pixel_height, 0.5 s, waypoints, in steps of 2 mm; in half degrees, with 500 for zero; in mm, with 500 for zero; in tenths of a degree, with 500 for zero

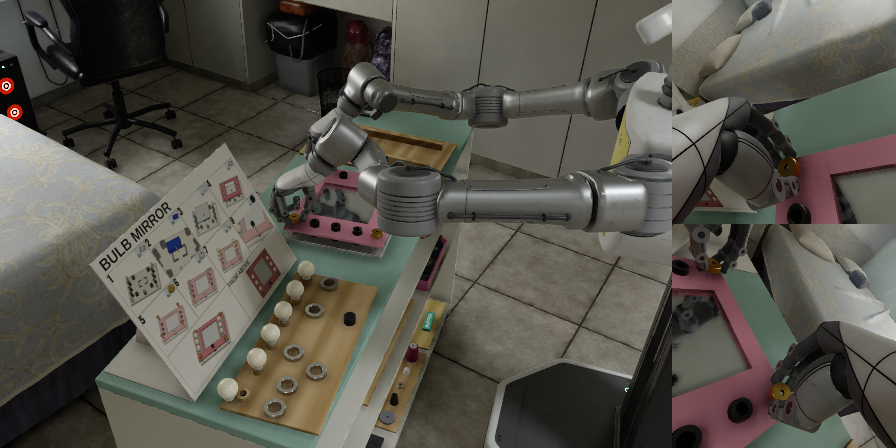R -27 860 1441, 1 100 0, -96 1 -28, 17, tips 16 34 134, 27 66 135, 6 68 135, -11 44 64. L -99 862 1222, 0 100 -1, 100 0 5, 18, tips 16 -34 134, 26 -68 135, 6 -67 135, -11 -44 63. Base. Camera 1740, 0 59 81, 100 1 0

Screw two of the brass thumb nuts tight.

R326165440501615502485t502516495i497490497m500489496r500503496 L294216439501614499485t500486496i499509497m501508497r500499497 B500500500
